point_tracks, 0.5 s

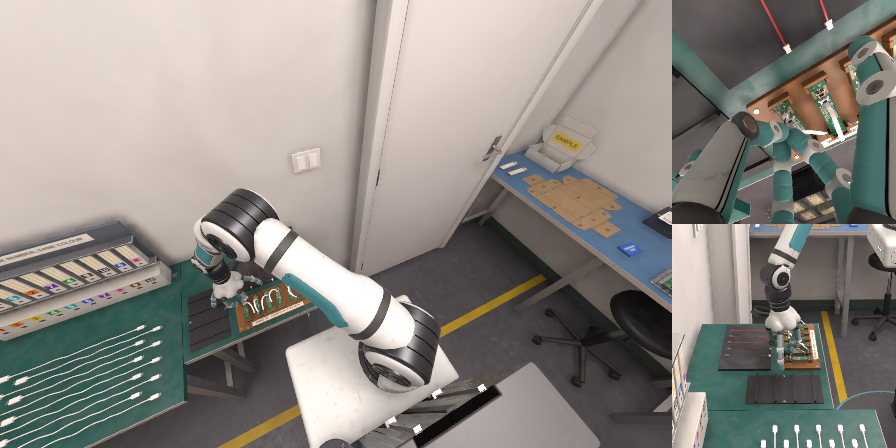R -366 286 892, 10 71 69, 48 58 -66, 0, tips 0 -6 142, 89 -29 145, 6 6 143, -6 5 143, -90 -30 145. Base. Camera 1731, 0 -63 -77
0: (225.1, 281.2, 0.809)
1: (237.9, 296.3, 0.899)
2: (239.0, 300.4, 0.886)
3: (0.000, -0.006, 0.142)
4: (0.089, -0.029, 0.145)
5: (0.006, 0.006, 0.143)
6: (-0.006, 0.005, 0.143)
7: (-0.090, -0.030, 0.145)
base: (0.000, 0.000, 0.000)

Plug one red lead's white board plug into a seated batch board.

0: (226.2, 280.8, 0.812)
1: (238.3, 296.1, 0.901)
2: (239.7, 300.1, 0.888)
3: (0.000, -0.005, 0.142)
5: (0.003, 0.004, 0.142)
6: (-0.003, 0.004, 0.142)
